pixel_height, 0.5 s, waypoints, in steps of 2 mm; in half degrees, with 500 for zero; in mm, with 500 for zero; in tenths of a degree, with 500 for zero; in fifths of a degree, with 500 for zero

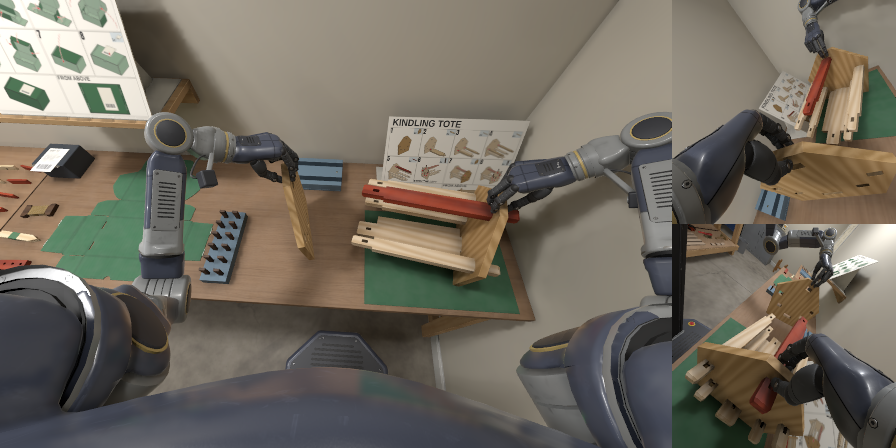R 390 477 323, -12 99 1, -99 -12 10, 12, tips 20 35 123, 26 63 126, 7 60 125, -10 42 56, -22 42 51. L -115 445 386, 32 94 8, -86 32 -40, 12, tips 10 -31 124, 24 -55 125, 6 -60 126, -10 -43 56, -22 -41 51. Base. Head 4 60. Camera 1604, 0 87 50, 100 0 0

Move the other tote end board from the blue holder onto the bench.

R500206560500500500489t499528487i495480492m498485492r500500500l501500500 L268161581498461506488t507469487i496514494m499515492r500501500l501500500 E499500
